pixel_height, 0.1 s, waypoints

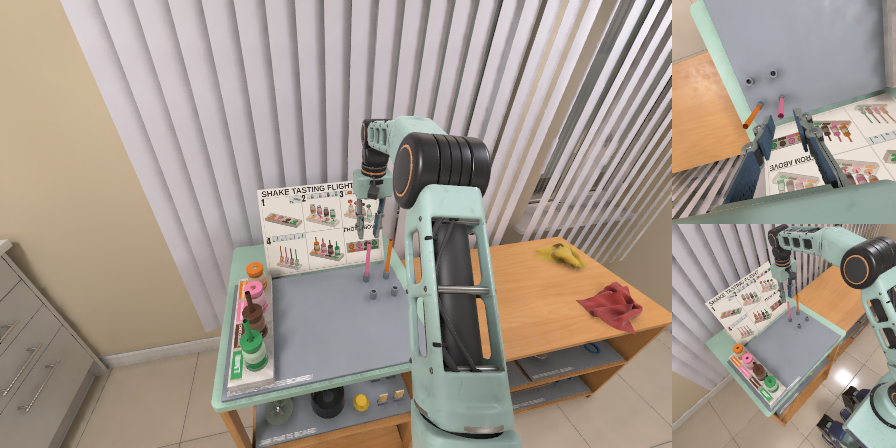R 95 477 659, -1 100 -1, -99 -1 -16, 33. Base. Camera 699, 0 57 82, 100 0 0

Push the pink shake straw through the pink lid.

R369230218501500499500 B500500500
